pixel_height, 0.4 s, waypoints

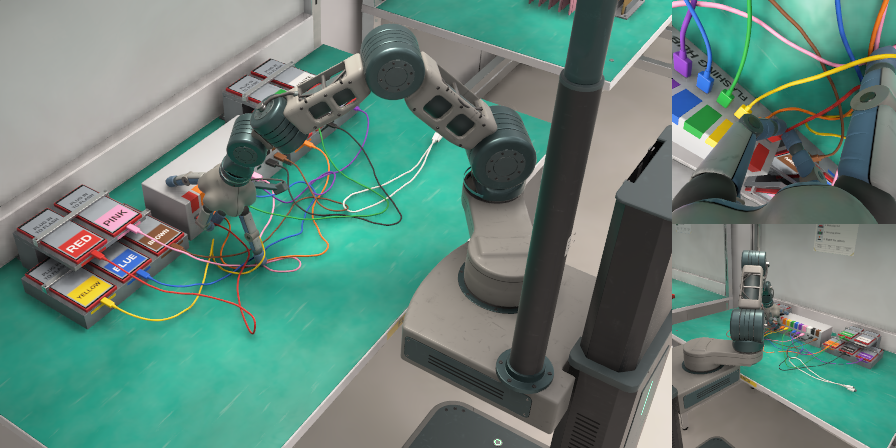R -242 1145 1369, -35 90 25, -57 0 -82, 0, tips 0 -8 157, 122 0 140, 0 8 157, -114 0 147. Base. Camera 1201, 0 64 77, 100 0 0

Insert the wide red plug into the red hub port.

R207218056501500501500t500523485i493500506m500465473r509500506 B500500500
